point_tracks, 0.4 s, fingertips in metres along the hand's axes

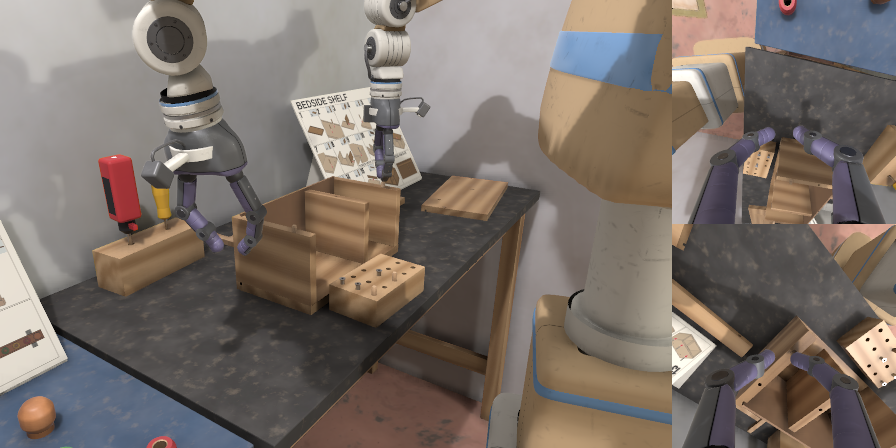R 93 -99 1030, 0 94 35, 13 34 -93, 17, tips 0 -19 146, 0 15 143. L -125 21 614, 13 86 50, -94 -6 35, 20, tips 0 19 146, 0 -18 147. Base. Camera 430, 0 -93 -36
0: (384.0, 111.1, 0.989)
1: (379.9, 170.3, 1.048)
2: (384.0, 175.1, 1.013)
3 thumb: (0.000, -0.019, 0.146)
4 index: (0.000, 0.015, 0.143)
10: (201.9, 146.0, 0.554)
11: (213.7, 239.7, 0.621)
12: (243.4, 242.1, 0.607)
13 thumb: (0.000, 0.019, 0.146)
14 index: (0.000, -0.018, 0.147)
base: (0.000, 0.000, 0.000)

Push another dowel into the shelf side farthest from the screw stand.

0: (383.5, 118.7, 0.993)
1: (378.9, 176.4, 1.057)
2: (383.7, 182.7, 1.015)
4 index: (0.000, 0.023, 0.150)
10: (201.6, 146.1, 0.554)
11: (213.7, 239.8, 0.621)
12: (243.1, 242.2, 0.607)
